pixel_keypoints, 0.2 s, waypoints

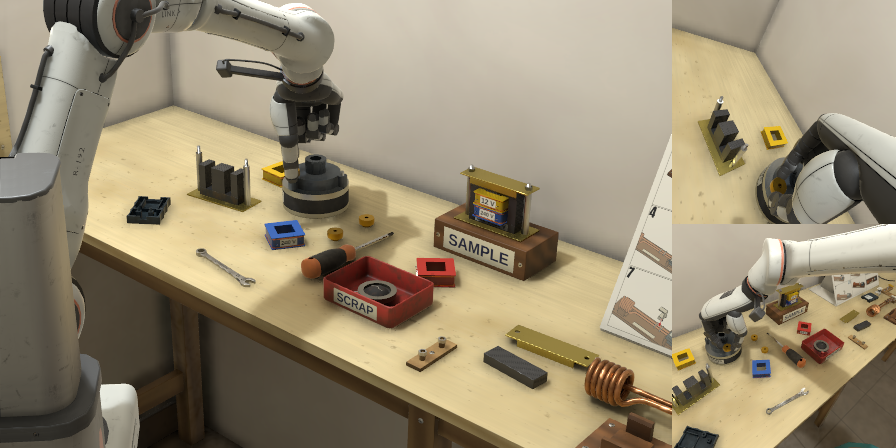R -72 -96 1846, -2 90 44, 5 -44 90, 8, tips 20 45 176, 23 87 178, 10 62 91, -14 59 81, -31 59 73. Base. Camera 799, 1 -90 -43

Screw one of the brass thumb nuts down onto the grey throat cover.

R454308499454414501456407497t503511497i502488497m500501498r499502499l500500500 B500500500
